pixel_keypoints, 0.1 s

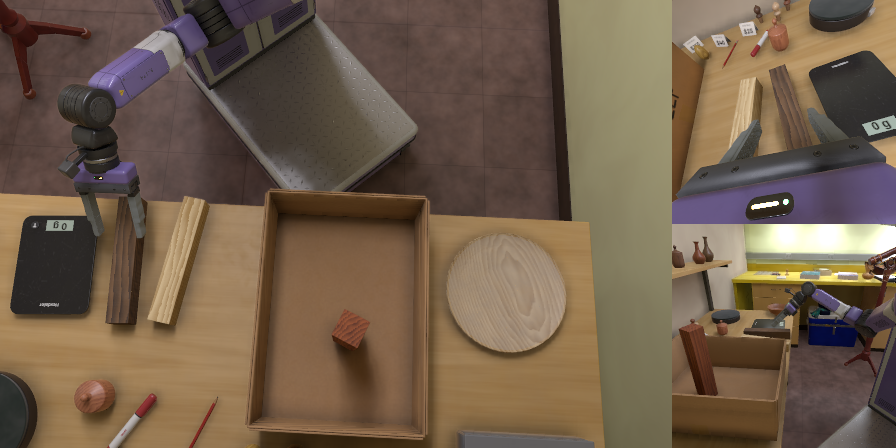R -446 11 1096, 1 86 51, -99 -4 10, 80. Camera 1925, -1 -25 -97

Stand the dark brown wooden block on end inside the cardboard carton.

R269427504306505507259505500
